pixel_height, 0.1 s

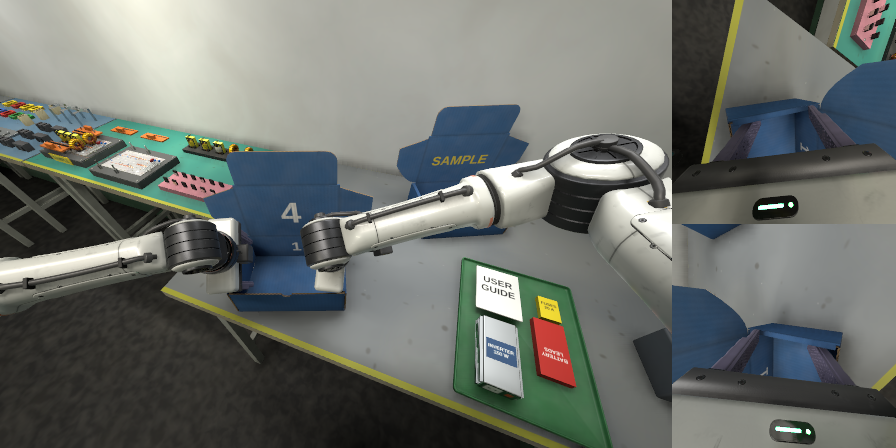R 4 489 337, 7 87 49, -10 49 -87, 90. L -211 489 334, -7 87 49, -11 -49 86, 90. Base. Head 0 47. Camera 563, 0 73 69, 100 0 0

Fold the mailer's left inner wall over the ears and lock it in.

R337263065496500500499 L248266051495500500501 B500500500
